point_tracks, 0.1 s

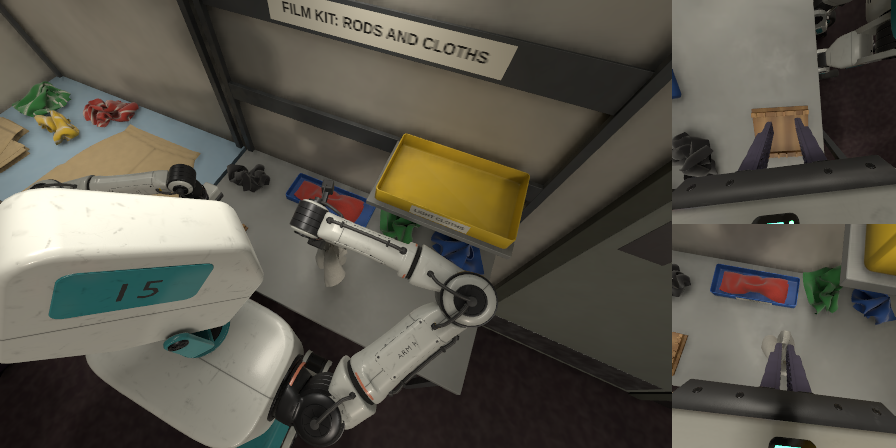R -7 34 821, 16 17 97, 90 37 -22, 9. L -379 17 983, 2 50 87, -44 78 -44, 40. Base. Camera 973, -1 -49 -87
0: (323.6, 229.0, 0.705)
1: (327.6, 233.6, 0.824)
2: (337.4, 237.7, 0.818)
10: (203.1, 208.3, 0.879)
11: (212.1, 235.8, 0.970)
12: (223.5, 221.1, 0.997)
base: (0.000, 0.000, 0.000)

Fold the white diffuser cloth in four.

0: (324.3, 225.3, 0.693)
1: (327.2, 230.2, 0.813)
2: (336.0, 232.9, 0.809)
10: (204.0, 207.3, 0.874)
11: (217.3, 236.9, 0.960)
12: (228.6, 222.0, 0.986)
